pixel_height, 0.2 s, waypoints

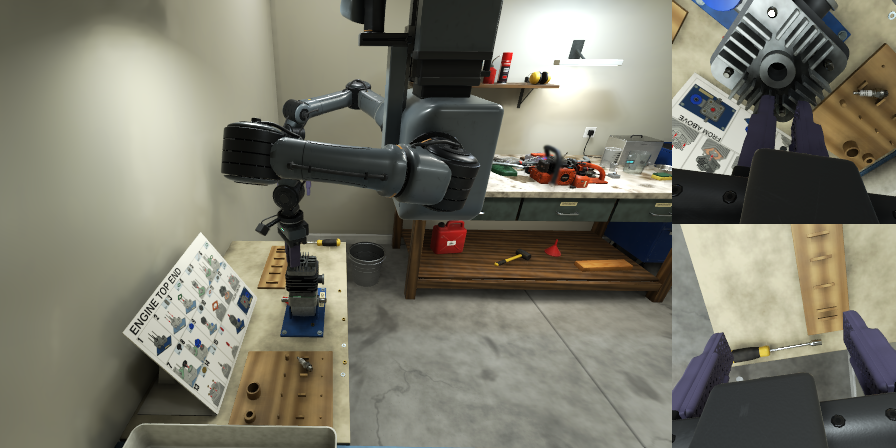R -153 470 1161, 0 97 -26, -100 0 2, 94. L -122 541 811, 0 100 0, 48 0 -87, 17. Base. Camera 772, 0 46 89, 100 0 0

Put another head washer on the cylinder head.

L292257238500499500509
